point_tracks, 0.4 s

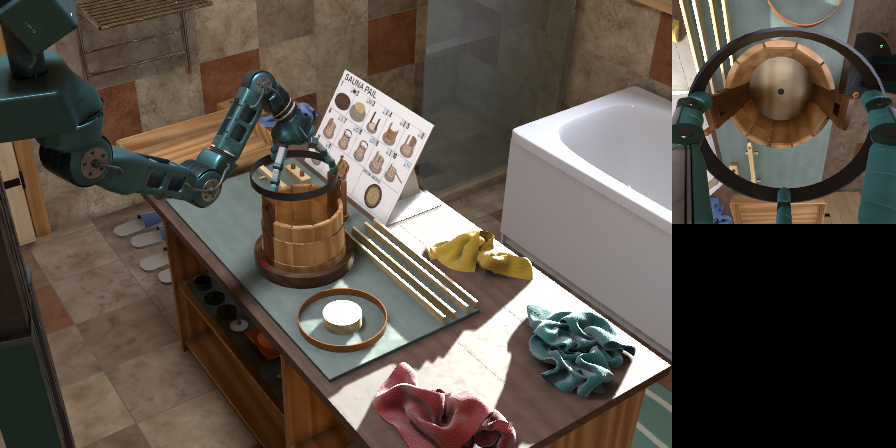R -100 -123 2107, 2 84 55, -100 5 -4, 148, tips 0 -94 148, 85 49 146, -82 47 147. Base. Camera 2184, -1 -83 -56
0: (291.2, 126.8, 2.042)
1: (328.4, 170.0, 2.111)
2: (258.6, 173.3, 2.104)
3: (0.000, -0.094, 0.148)
4: (0.085, 0.049, 0.146)
5: (-0.082, 0.047, 0.147)
base: (0.000, 0.000, 0.000)

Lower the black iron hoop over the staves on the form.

0: (298.6, 131.7, 2.032)
1: (335.5, 174.7, 2.103)
2: (265.4, 177.4, 2.097)
3: (0.000, -0.099, 0.145)
4: (0.092, 0.053, 0.141)
5: (-0.088, 0.051, 0.142)
